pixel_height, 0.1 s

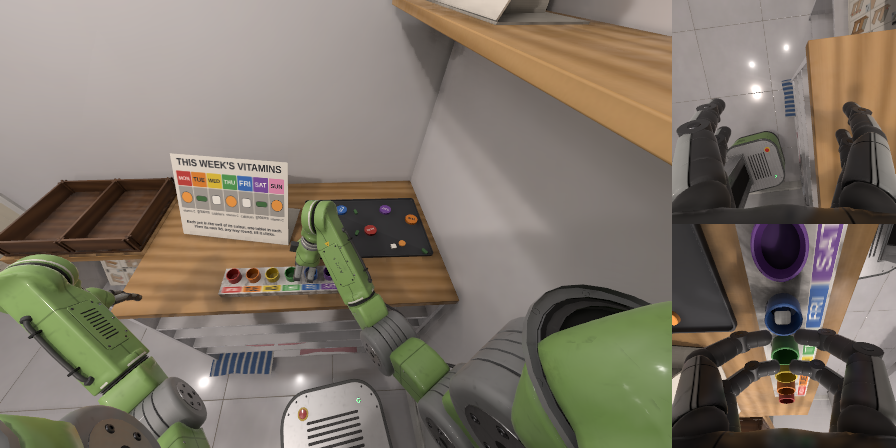R -106 631 352, -28 96 -1, 3 0 -100, 21, tips 18 -19 131, 18 18 131, -18 13 129, -18 -13 129. L -560 583 171, -28 96 3, 10 0 100, 126, tips 18 74 147, 18 -74 147, -18 -74 147, -18 74 147. Base. Camera 696, 0 76 65, 100 0 0

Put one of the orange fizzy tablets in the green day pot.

R298267078500500500507t500497500i500504500m500508501r500491501 L108324113500500500500 B500500500
